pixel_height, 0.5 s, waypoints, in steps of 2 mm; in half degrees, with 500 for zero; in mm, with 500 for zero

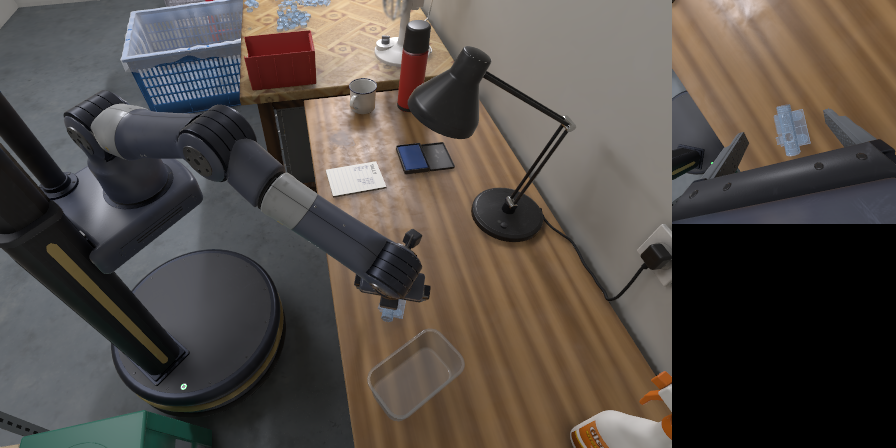R 89 725 411, 9 93 36, 98 -1 -22, 110. Camera 1520, -3 77 63, 100 3 0

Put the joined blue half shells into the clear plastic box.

R389282415462435498500
